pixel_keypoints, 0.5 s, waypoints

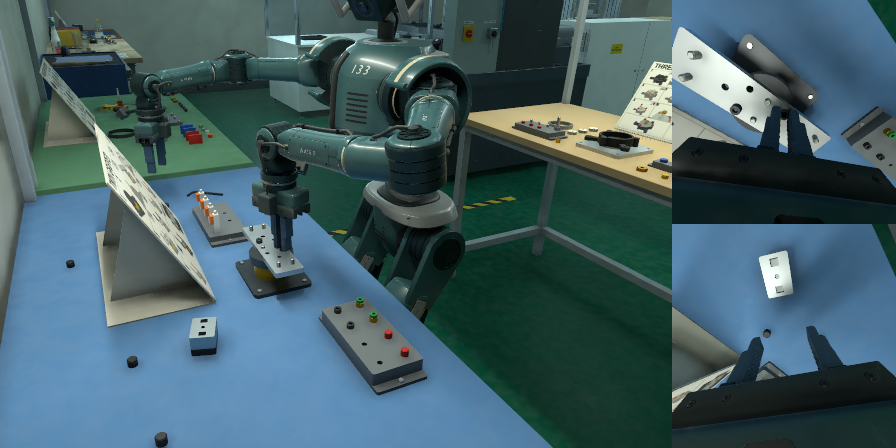R -480 -159 1420, -1 91 41, 9 -41 91, 58. L -106 37 1051, 0 91 41, 78 26 -57, 11. Base. Camera 556, 1 -91 -42

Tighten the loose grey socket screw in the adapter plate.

R315344500 L442442499446530499445523499 B500500500
